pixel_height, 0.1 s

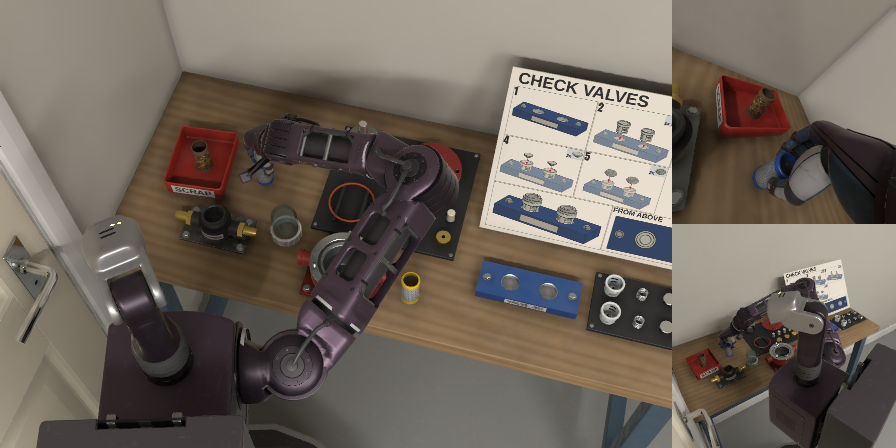R -192 1367 933, 0 100 0, -51 0 86, 24, tips 13 22 104, 18 59 105, 3 58 105, -11 54 102, -23 55 92. Base. Camera 1425, -4 86 51, 100 4 0

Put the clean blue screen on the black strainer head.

R259155088500500500485t502514496i499489497m501496499r500500500l500500500 B500500500
